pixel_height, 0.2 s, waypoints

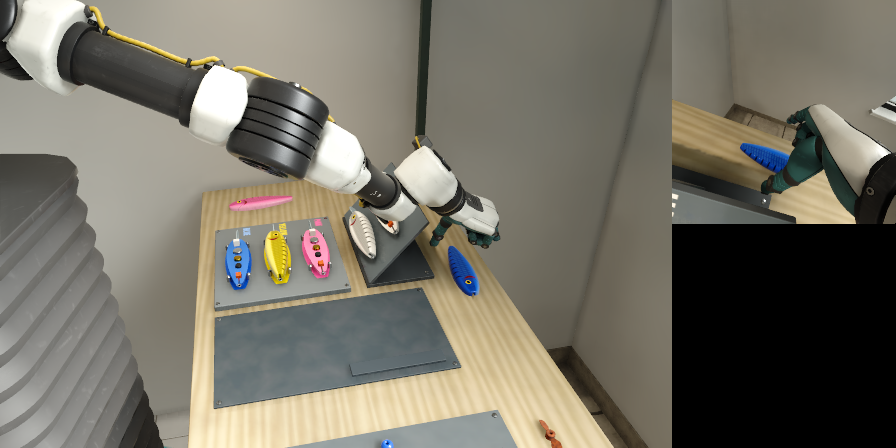R 221 578 851, -3 95 31, 100 0 9, 72, tips 15 -12 123, 15 106 124, 6 44 74, -10 40 66, -21 39 59. Base. Camera 646, -2 53 85, 100 4 0

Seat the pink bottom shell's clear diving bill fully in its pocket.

R470223089497511499479t500512502i500488502m500500500l501500499 B500500500
